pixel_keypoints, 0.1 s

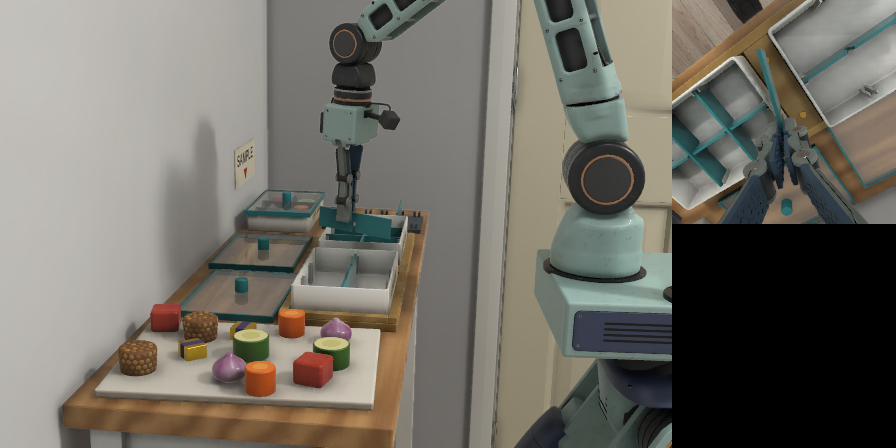R 18 -24 1529, -5 96 26, -45 21 -87, 2. Base. Camera 459, 1 -97 -24

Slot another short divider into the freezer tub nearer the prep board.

R511382467508487466505490468
